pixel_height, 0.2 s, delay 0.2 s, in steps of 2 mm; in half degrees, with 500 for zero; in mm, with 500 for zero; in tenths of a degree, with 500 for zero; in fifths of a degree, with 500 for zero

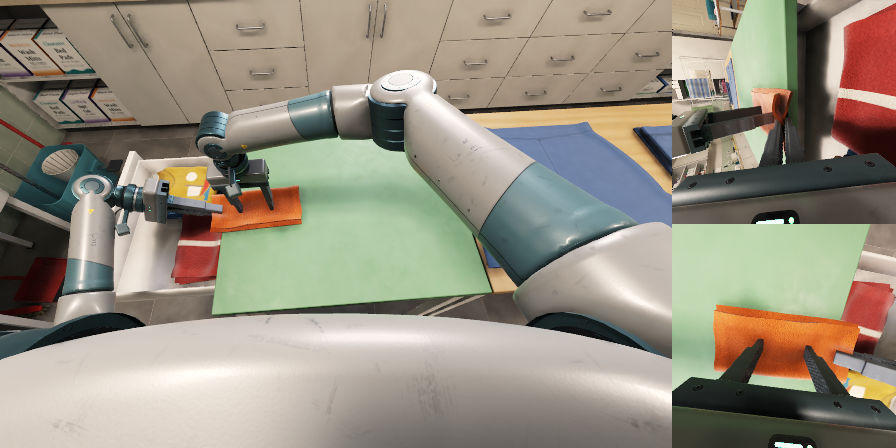R -224 627 372, 0 100 0, -99 0 -10, 75. L -329 632 359, 87 49 10, -47 87 -14, 5. Base. Head 0 63. Camera 1467, 0 89 45, 100 0 0

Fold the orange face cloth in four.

R254203425500500500500 L216210418500500500499 B500500500
